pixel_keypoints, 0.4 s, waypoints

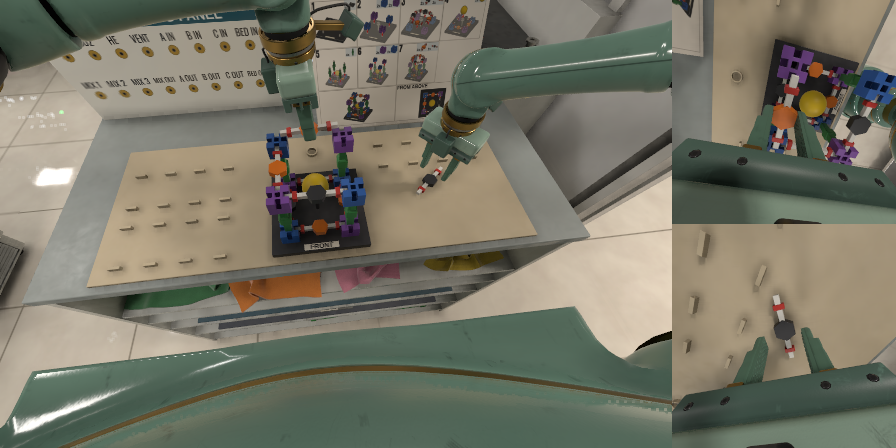R 222 -124 584, 0 47 88, 73 60 -32, 44. L -48 -169 451, 8 47 88, 14 87 -47, 28. Base. Camera 1390, 0 -48 -88

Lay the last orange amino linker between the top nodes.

R615369550583417541606439542 L458260537473368544471356514 B500500500
